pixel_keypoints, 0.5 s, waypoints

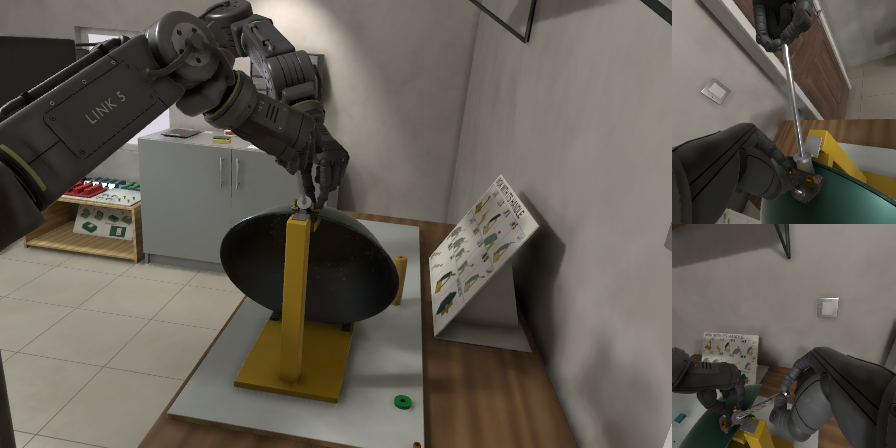R -52 -85 638, 6 43 90, 98 14 -13, 0, tips 15 30 90, 16 46 92, 5 37 56, -8 35 50, -18 34 45. L -31 -38 773, -8 94 34, -68 -30 67, 0, tips 13 -31 104, 13 -49 106, 6 -37 53, -9 -34 48, -18 -34 44. Base. Camera 538, 8 -94 -33

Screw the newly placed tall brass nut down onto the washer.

R444307500449398501468402500t500503499i500497499m500500500r500500500l500500500 L485346501477460502481465497t500489496i502513495m500499499r500499499l500499499
